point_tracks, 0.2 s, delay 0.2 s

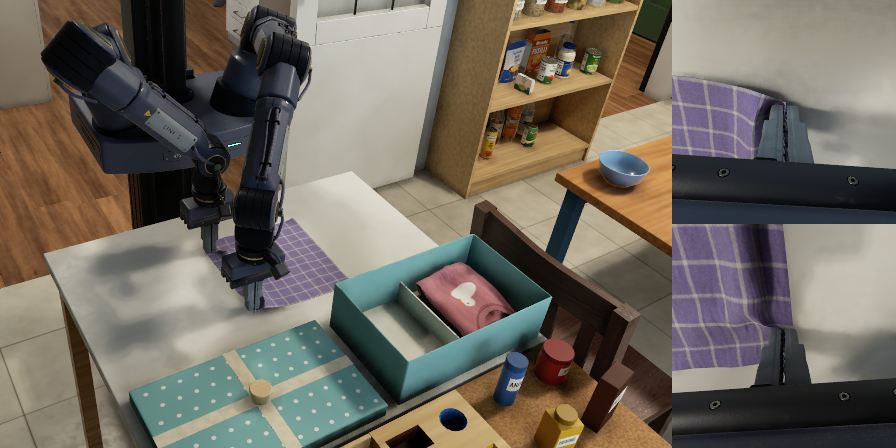R -270 46 1481, -10 81 58, -84 25 -49, 2. L -164 153 1353, -10 80 59, -84 25 -48, 2. Base. Camera 945, 10 -81 -58
0: (208.4, 197.9, 1.411)
1: (213.4, 243.2, 1.486)
2: (203.9, 245.8, 1.476)
10: (252.8, 253.6, 1.283)
11: (246.1, 303.3, 1.348)
12: (256.1, 299.9, 1.358)
base: (0.000, 0.000, 0.000)

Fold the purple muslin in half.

0: (213.5, 186.3, 1.402)
1: (216.2, 233.0, 1.475)
2: (206.6, 235.3, 1.464)
10: (259.1, 240.4, 1.272)
11: (249.5, 291.5, 1.335)
12: (260.1, 288.4, 1.346)
